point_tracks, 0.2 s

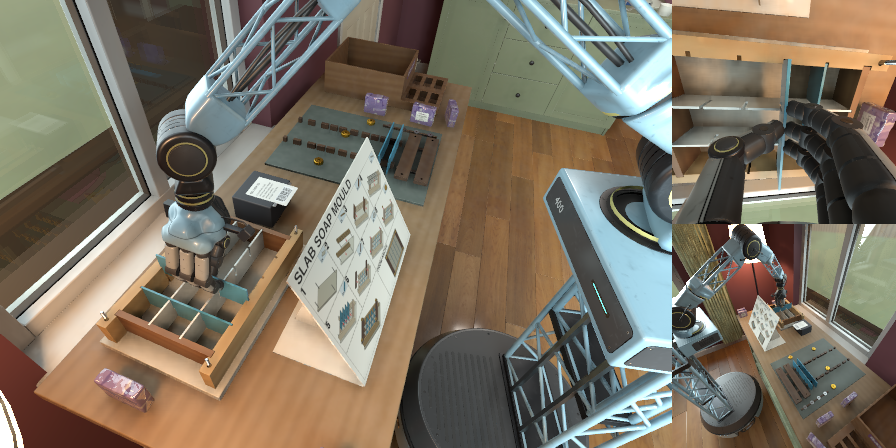R -250 95 731, -11 76 64, -34 58 -74, 0, tips 0 -11 175, 30 10 177, 0 10 178, -30 9 178. Base. Camera 726, 6 -69 -72
0: (199.0, 225.0, 0.654)
1: (209.5, 268.2, 0.739)
2: (203.3, 275.1, 0.724)
3: (0.000, -0.011, 0.175)
4: (0.030, 0.010, 0.177)
5: (0.000, 0.010, 0.178)
6: (-0.030, 0.009, 0.178)
base: (0.000, 0.000, 0.000)

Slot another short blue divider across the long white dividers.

0: (199.7, 227.4, 0.659)
1: (210.0, 270.0, 0.743)
2: (203.9, 276.9, 0.728)
3: (0.000, 0.014, 0.161)
4: (0.030, -0.003, 0.172)
5: (0.000, -0.005, 0.171)
6: (-0.030, -0.005, 0.171)
